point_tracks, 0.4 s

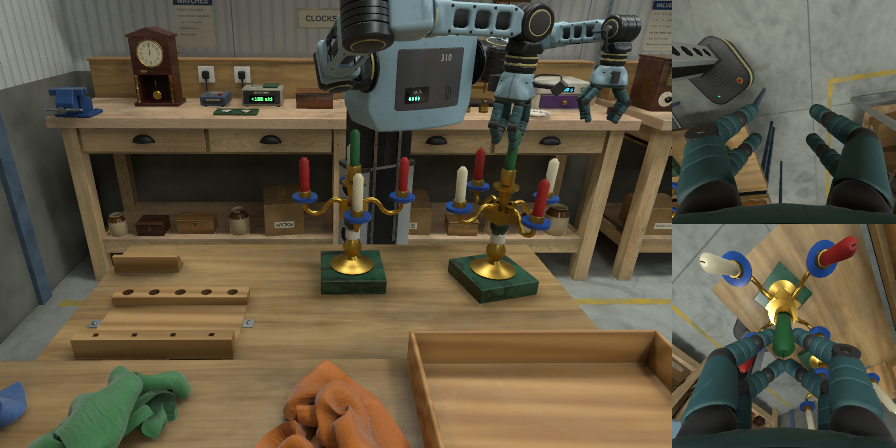R 345 -171 963, -4 91 42, -56 33 -76, 14, tips 18 -15 130, 19 15 131, -19 6 127, -19 -5 127. L 715 -291 1286, -1 91 42, 99 7 -12, 52, tips 19 34 131, 19 -34 131, -19 -34 131, -19 34 131. Base. Camera 574, 1 -91 -42
0: (516.5, 77.8, 0.913)
1: (507.1, 137.4, 0.976)
2: (502.4, 140.6, 0.951)
3: (0.018, -0.015, 0.130)
4: (0.019, 0.015, 0.131)
5: (-0.019, 0.006, 0.127)
6: (-0.019, -0.005, 0.127)
10: (609.7, 69.5, 1.236)
11: (612.7, 116.2, 1.281)
12: (584.5, 115.1, 1.290)
13: (0.019, 0.034, 0.131)
14: (0.019, -0.034, 0.131)
15: (-0.019, -0.034, 0.131)
16: (-0.019, 0.034, 0.131)
base: (0.000, 0.000, 0.000)

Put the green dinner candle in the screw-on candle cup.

0: (516.2, 81.3, 0.917)
1: (505.9, 141.1, 0.974)
2: (503.1, 143.0, 0.959)
3: (0.018, -0.002, 0.125)
4: (0.019, -0.008, 0.120)
5: (-0.019, -0.006, 0.121)
6: (-0.019, 0.007, 0.121)
10: (609.8, 69.5, 1.236)
11: (612.8, 116.2, 1.282)
12: (584.6, 115.2, 1.291)
16: (-0.019, 0.035, 0.131)
